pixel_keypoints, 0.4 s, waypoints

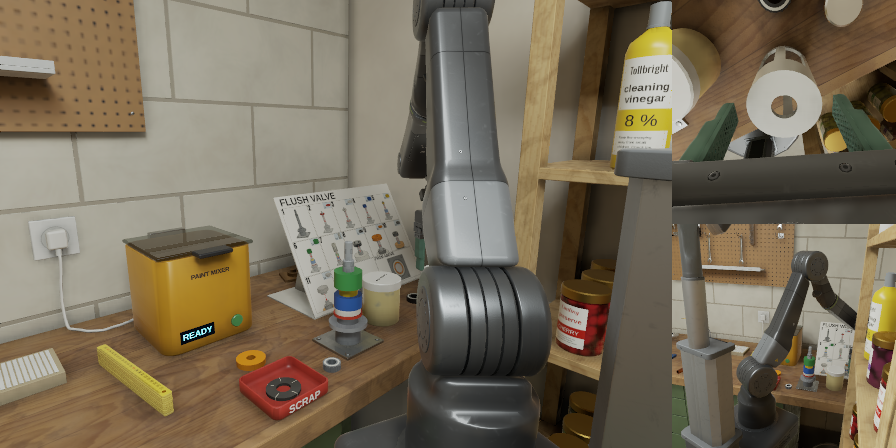R 233 87 941, 0 98 21, 95 -7 30, 84. Base. Camera 417, 0 -98 -21

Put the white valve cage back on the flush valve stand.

R603496506 B500500500
